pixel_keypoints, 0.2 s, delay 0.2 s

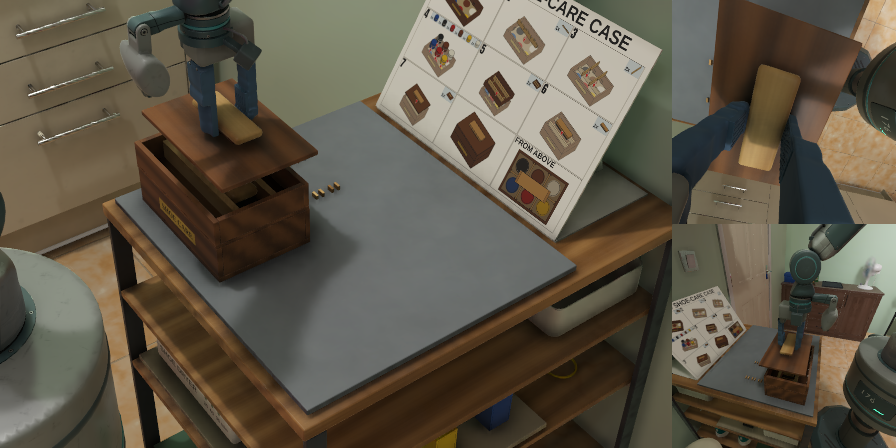R -164 -136 1495, 0 77 64, -82 36 -45, 41. Base. Camera 1035, 0 -77 -64

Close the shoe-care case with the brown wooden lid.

R368237500391344499357363502 B500500500
